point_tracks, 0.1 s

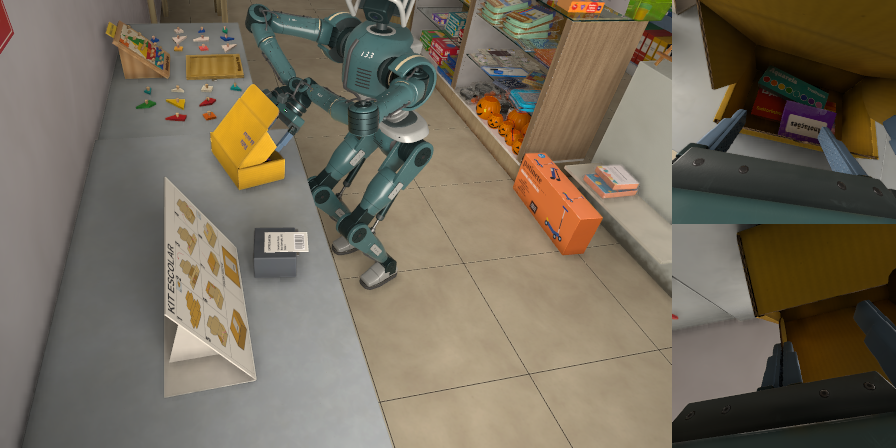R -314 -372 1697, -84 51 -19, 50 59 -64, 2. L -217 -280 1636, -64 76 16, -54 -58 61, 100. Base. Camera 972, 7 -75 -65
0: (273.9, 98.9, 1.720)
1: (242.6, 113.5, 1.703)
2: (245.0, 116.3, 1.690)
10: (292.0, 110.1, 1.617)
11: (261.5, 130.3, 1.673)
12: (278.1, 147.6, 1.600)
base: (0.000, 0.000, 0.000)

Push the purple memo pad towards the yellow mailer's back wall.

0: (274.0, 99.1, 1.720)
1: (242.7, 113.5, 1.703)
2: (244.9, 116.1, 1.690)
10: (284.3, 113.3, 1.612)
11: (256.3, 135.1, 1.676)
12: (272.6, 152.2, 1.601)
